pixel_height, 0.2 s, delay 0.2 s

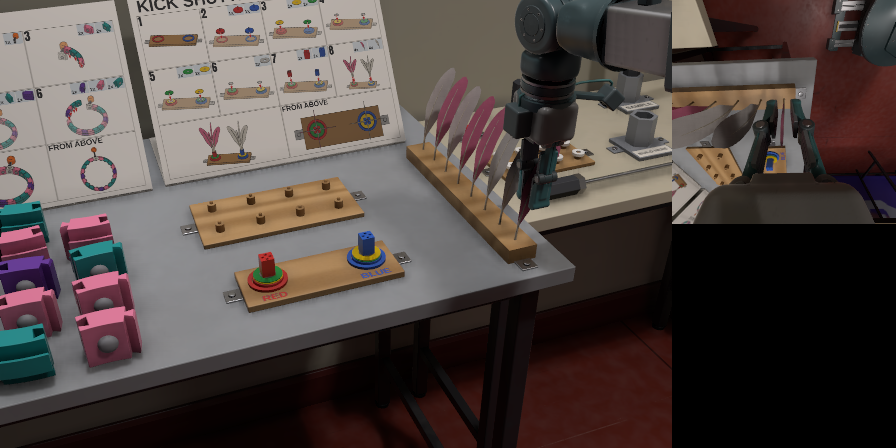R 245 494 855, 0 100 0, 33 0 -94, 16. Base. Camera 585, -1 53 85, 100 3 0

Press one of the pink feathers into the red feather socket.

R532191091500500500484 B500500500
